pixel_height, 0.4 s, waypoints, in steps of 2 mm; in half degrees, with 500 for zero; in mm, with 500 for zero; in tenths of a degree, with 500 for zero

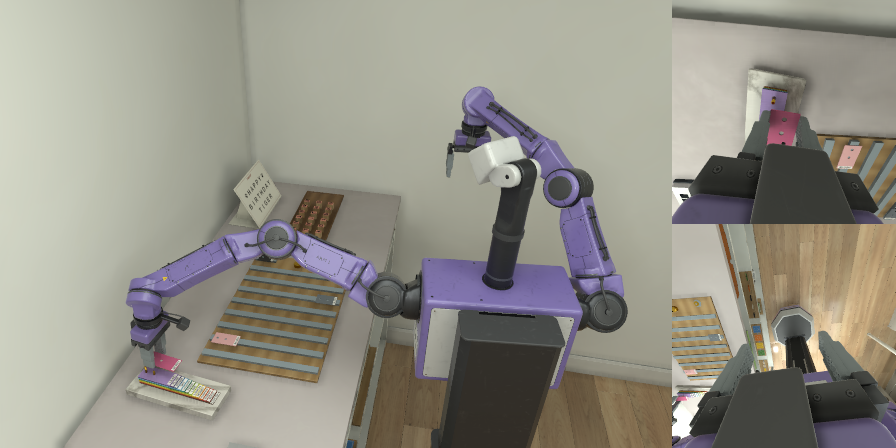R 385 729 1430, 0 100 0, 100 0 -9, 94. L -453 1056 1025, -6 100 3, 31 0 95, 39. Base. Camera 1998, 1 54 84, 100 -1 0

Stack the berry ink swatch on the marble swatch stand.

R466172634500500500500 L147362465500500501495 B500500500
